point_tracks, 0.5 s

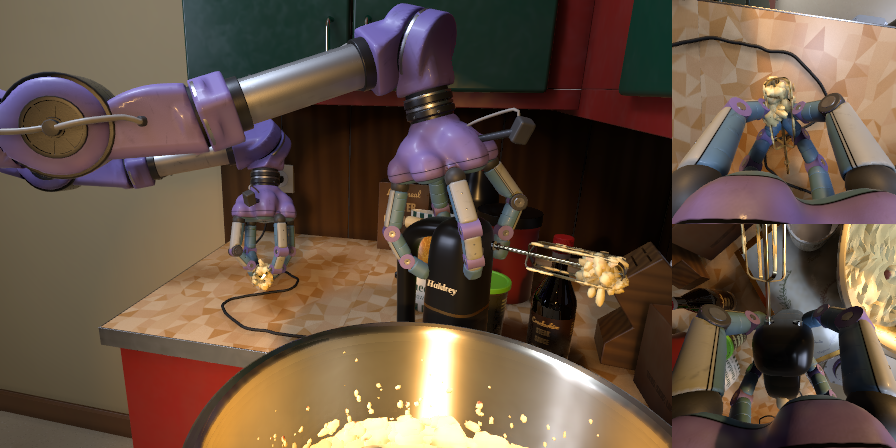R 164 41 609, 25 95 16, -97 25 6, 79, tips 0 -46 178, 47 1 178, 0 53 179, -49 0 178. L -145 103 946, -1 100 -6, -78 -4 -62, 9, tips 0 16 173, 14 -5 172, 2 -13 172, -8 2 168. Camera 433, 1 -96 -28
0: (441.4, 164.6, 0.590)
1: (498.9, 245.4, 0.606)
2: (424.0, 263.8, 0.612)
3: (0.000, -0.046, 0.178)
4: (0.047, 0.001, 0.178)
5: (0.000, 0.053, 0.179)
6: (-0.049, 0.000, 0.178)
10: (263.7, 214.7, 0.954)
11: (256.4, 274.2, 0.937)
12: (269.2, 273.8, 0.955)
13: (0.000, 0.016, 0.173)
14: (0.014, -0.005, 0.172)
15: (0.002, -0.013, 0.172)
16: (-0.008, 0.002, 0.168)

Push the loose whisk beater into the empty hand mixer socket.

0: (439.0, 157.1, 0.590)
1: (491.0, 239.4, 0.607)
2: (427.3, 255.2, 0.612)
3: (0.000, -0.015, 0.164)
4: (0.004, -0.001, 0.156)
5: (-0.001, 0.007, 0.158)
6: (-0.004, 0.000, 0.156)
10: (267.2, 212.8, 0.959)
11: (264.0, 271.9, 0.944)
12: (272.8, 271.5, 0.956)
13: (0.000, -0.001, 0.162)
14: (-0.006, 0.005, 0.160)
15: (-0.003, 0.009, 0.157)
16: (0.014, -0.009, 0.149)
